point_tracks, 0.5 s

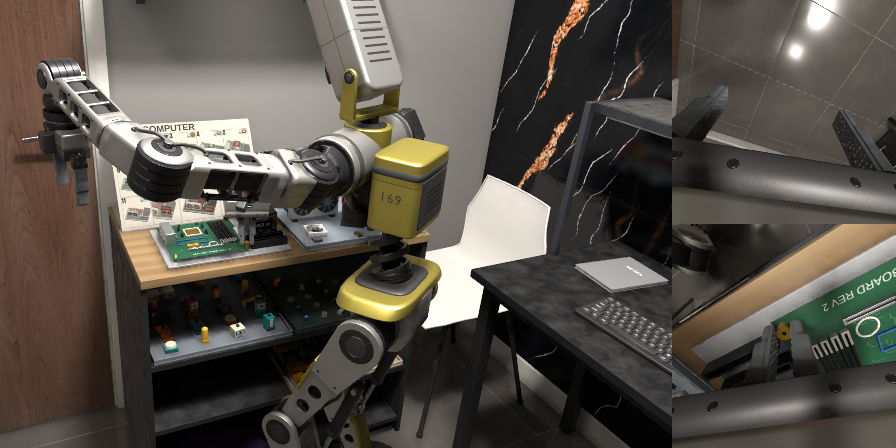R -239 41 1687, -7 91 41, -98 1 -19, 15. L -497 -68 1186, -7 91 42, 61 37 -70, 110. Base. Camera 798, 7 -91 -41
0: (246.4, 196.8, 1.637)
1: (252.2, 238.1, 1.690)
2: (239.1, 238.3, 1.683)
10: (64.5, 125.2, 1.137)
11: (82.7, 198.9, 1.141)
12: (60.5, 176.0, 1.232)
base: (0.000, 0.000, 0.000)

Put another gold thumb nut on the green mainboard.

0: (246.5, 196.5, 1.637)
1: (255.2, 237.7, 1.692)
2: (236.4, 238.1, 1.682)
10: (64.6, 125.1, 1.137)
11: (82.8, 198.8, 1.141)
12: (60.6, 176.0, 1.232)
